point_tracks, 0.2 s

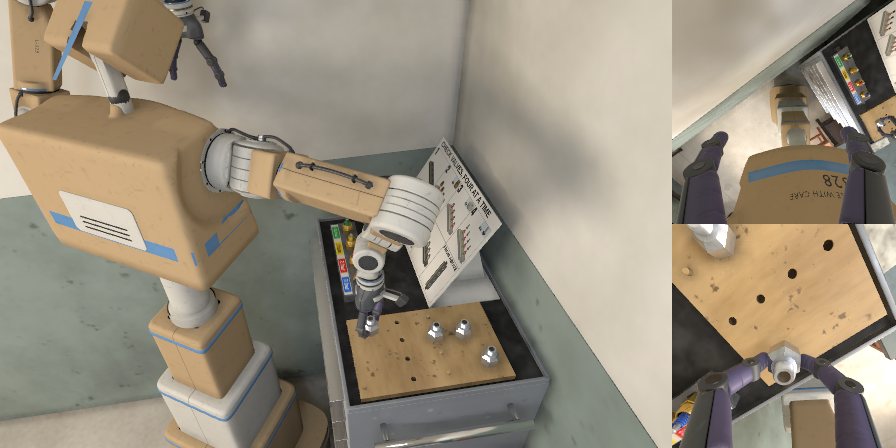R 82 240 1085, 5 78 63, -51 56 -65, 29, tips 0 -23 145, 0 23 146. L -340 -358 1123, 6 78 63, 91 22 -36, 126, tips 0 75 146, 0 -74 147. Base. Camera 941, -6 -78 -63
0: (369.4, 289.4, 1.010)
1: (374.5, 317.0, 1.101)
2: (364.9, 331.6, 1.069)
3: (0.000, -0.023, 0.145)
4: (0.000, 0.023, 0.146)
10: (183.2, 25.7, 1.048)
11: (220.5, 80.3, 1.097)
12: (172.8, 73.8, 1.149)
13: (0.000, 0.075, 0.146)
14: (0.000, -0.074, 0.147)
base: (0.000, 0.000, 0.000)

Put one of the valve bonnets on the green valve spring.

0: (367.8, 276.4, 1.015)
1: (370.6, 306.6, 1.102)
2: (365.8, 317.2, 1.078)
3: (0.000, 0.003, 0.133)
4: (0.000, -0.016, 0.125)
10: (183.0, 25.7, 1.048)
11: (220.4, 80.2, 1.097)
12: (172.7, 73.8, 1.149)
